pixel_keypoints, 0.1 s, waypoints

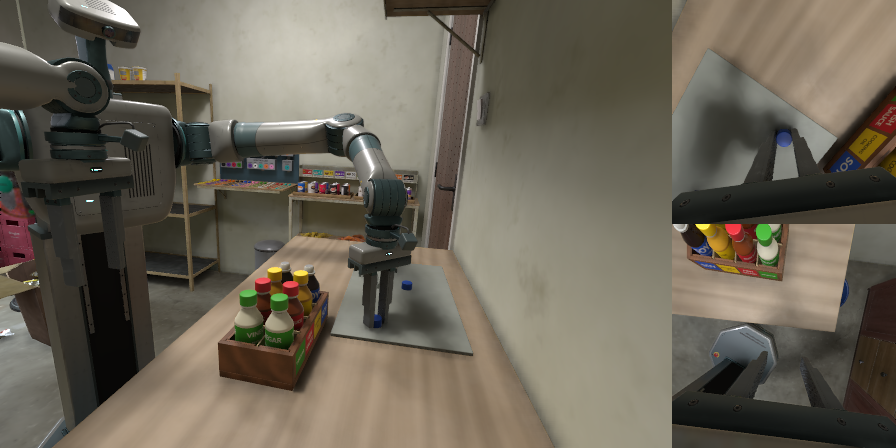R -367 68 502, -4 97 24, -22 22 -95, 60. L 84 200 694, -4 97 24, -84 10 -53, 27. Base. Camera 1180, 4 -97 -24

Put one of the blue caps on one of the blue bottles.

R249449498284551503234581495 L532506479525591488532589468 B499500500
